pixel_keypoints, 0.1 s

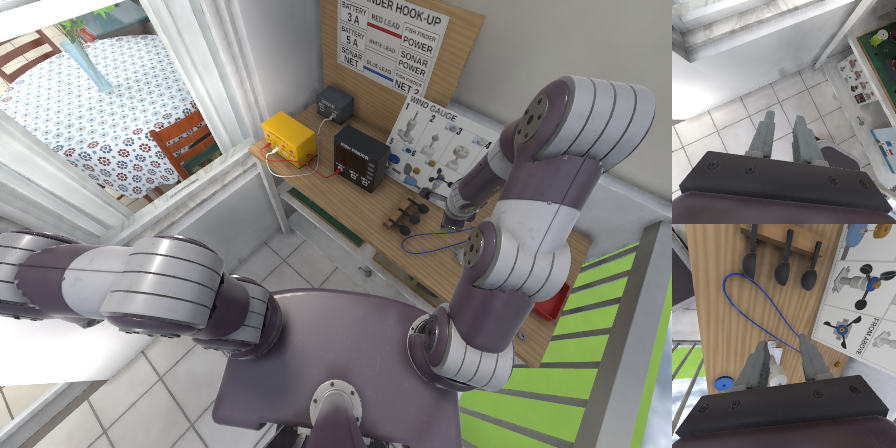R 334 -10 755, 21 24 95, 31 -93 17, 42. L -515 163 721, -12 0 99, 97 -20 12, 28. Base. Camera 813, 0 -49 -87

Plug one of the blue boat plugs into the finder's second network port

R620475500 L291600500329580500311586500 B494469564
